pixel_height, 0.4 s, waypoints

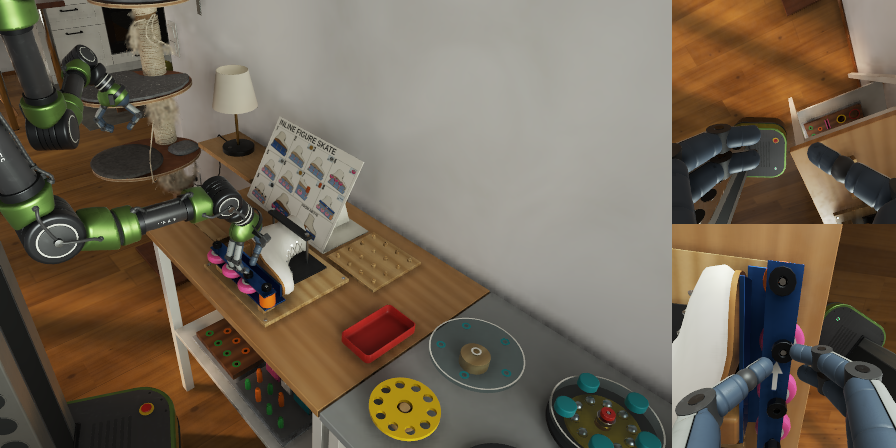R -202 833 1038, -3 100 -3, -62 -5 -79, 19, tips 0 -19 144, 12 14 145, -12 19 146. L -671 711 1554, 0 100 0, 98 0 22, 38, tips 0 28 129, 12 -27 131, -12 -27 130. Base. Camera 960, 2 56 83, 100 -3 0

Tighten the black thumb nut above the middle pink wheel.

R244254148505414499508t500497501i500507501m500502500 L120130249500500500500t500499500i500500500m500500500 B500500500
